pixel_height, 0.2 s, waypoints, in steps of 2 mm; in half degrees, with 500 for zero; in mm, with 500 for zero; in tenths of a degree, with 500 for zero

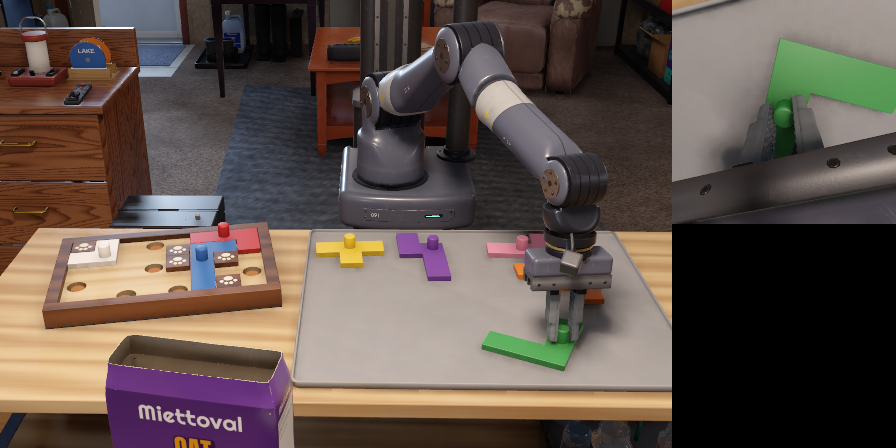R 319 656 979, 1 99 -13, -100 0 -6, 19. Base. Camera 1548, 0 44 90, 100 1 0

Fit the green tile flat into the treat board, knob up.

R562328448500500500481 B500500500
